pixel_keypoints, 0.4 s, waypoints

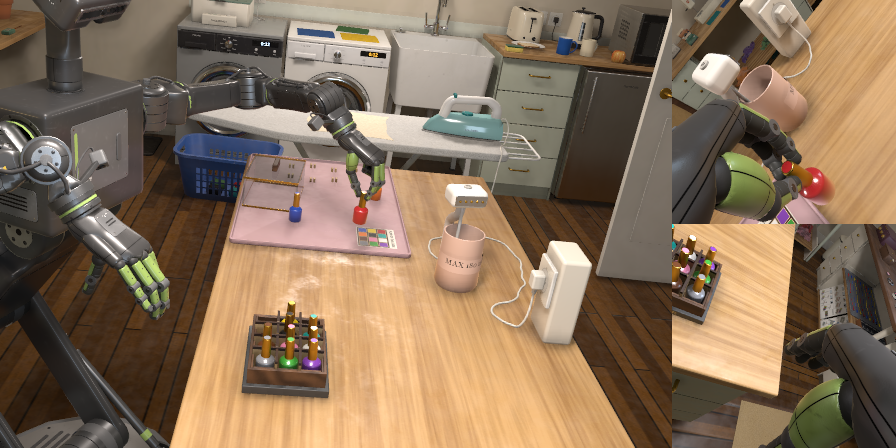R -309 105 1071, -10 91 41, 97 19 -18, 96, tips 15 -12 123, 21 106 124, 4 106 125, -13 107 122, -28 104 102. L 61 -70 1643, -4 92 39, -93 -18 32, 4, tips 15 -38 123, 25 -60 126, 6 -53 123, -10 -43 56, -22 -41 51. Base. Camera 1626, 11 -91 -41

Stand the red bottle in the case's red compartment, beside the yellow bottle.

R289494500t500500500 L518395442511475443519477444t502496499i498507498m500497502r500500500l501501501 B500500500
